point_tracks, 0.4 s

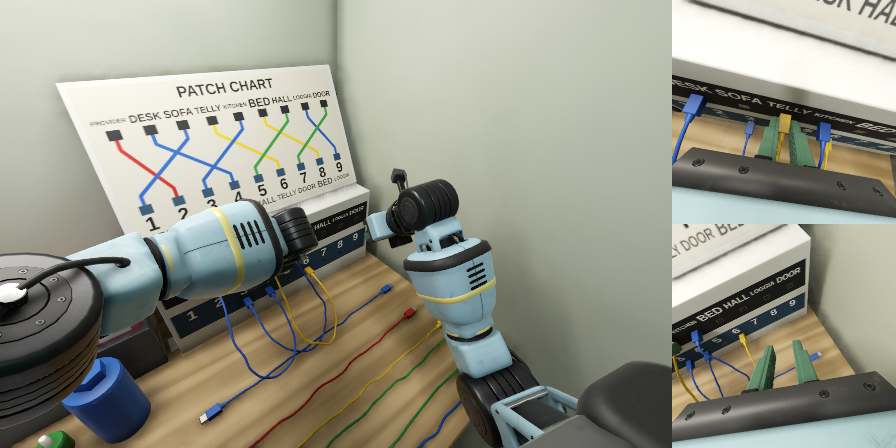R 90 24 642, -26 26 93, 92 -21 32, 25. L -157 84 640, -41 32 85, 79 -35 51, 15. Base. Head -22 34. Camera 602, 0 -83 -56
0: (399.8, 219.0, 0.531)
1: (365.9, 235.8, 0.635)
2: (383.3, 231.4, 0.649)
10: (278.0, 247.0, 0.537)
11: (272.4, 257.0, 0.649)
12: (258.3, 263.4, 0.631)
base: (0.000, 0.000, 0.000)
head: (-0.380, 0.592)

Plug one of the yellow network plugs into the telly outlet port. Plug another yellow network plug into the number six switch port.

0: (399.5, 219.0, 0.531)
1: (365.7, 235.9, 0.636)
2: (383.1, 231.5, 0.650)
10: (277.1, 246.1, 0.539)
11: (273.7, 255.6, 0.653)
12: (255.5, 263.7, 0.630)
